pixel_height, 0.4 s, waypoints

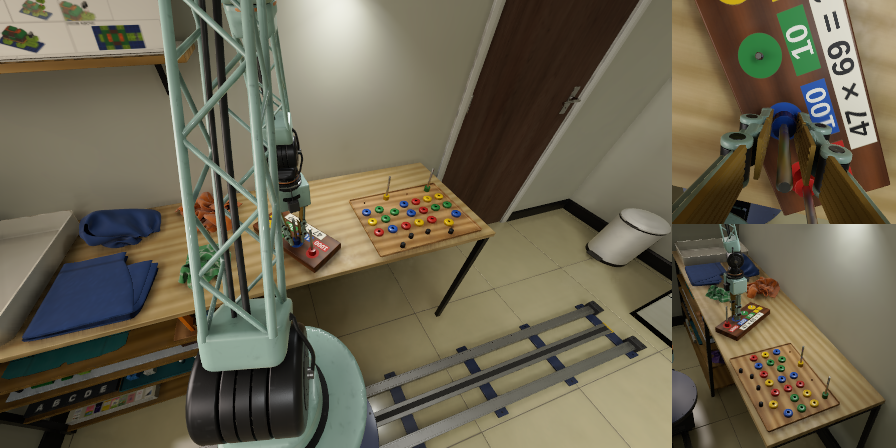R -147 662 618, 0 100 0, 91 0 41, 27. Base. Head -108 44. Camera 727, 0 69 72, 100 0 0

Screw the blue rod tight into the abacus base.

R295236065500534500473
